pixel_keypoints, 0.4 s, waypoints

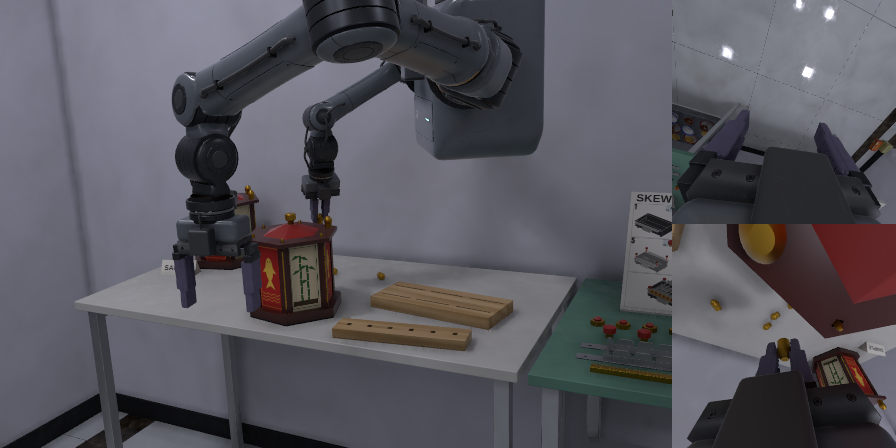R -46 -21 1948, -5 85 53, -95 12 -28, 20. L -168 110 1032, 5 97 23, -95 -2 32, 94. Base. Camera 628, -5 -97 -23

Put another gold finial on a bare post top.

R468413473467472472461473473 L377491500 B500500500
